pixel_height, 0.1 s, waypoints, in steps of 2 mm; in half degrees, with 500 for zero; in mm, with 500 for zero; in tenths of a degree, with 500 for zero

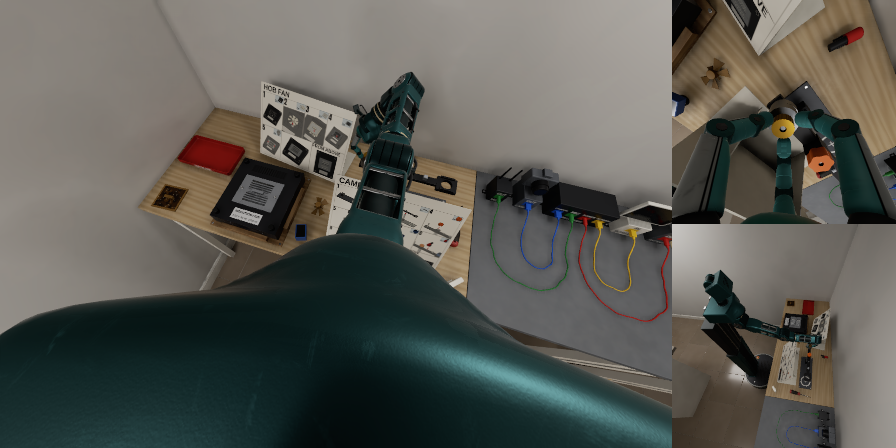R 112 615 543, 0 100 0, 100 0 4, 31, tips 0 -24 153, 21 12 152, -20 12 153. Base. Camera 1691, 0 91 41, 100 0 0

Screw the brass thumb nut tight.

R367154537499509500479t500502499i493496500m507496500 B500500500
